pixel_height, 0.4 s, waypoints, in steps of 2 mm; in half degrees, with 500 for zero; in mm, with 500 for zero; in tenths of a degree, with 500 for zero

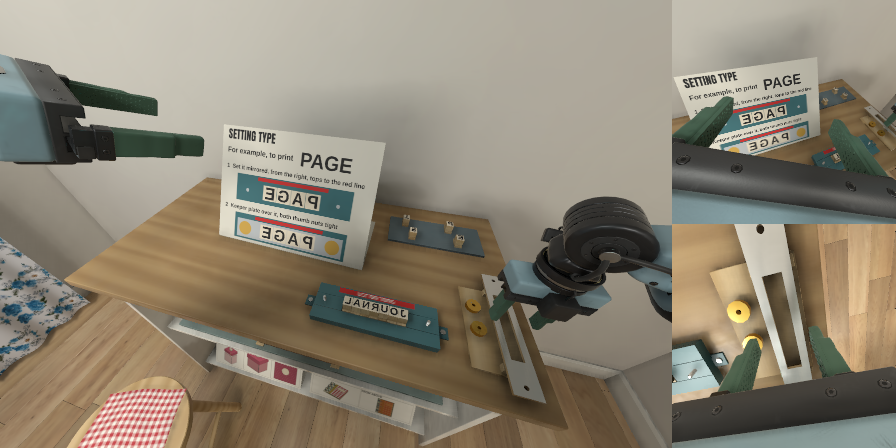R 326 394 195, 2 100 0, 97 -2 -26, 56. L -198 83 273, 58 37 73, 73 17 -66, 110. Base. Camera 1273, 0 66 75, 100 0 0

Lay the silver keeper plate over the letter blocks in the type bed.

R514317438500500500497 L165123595 B500500500
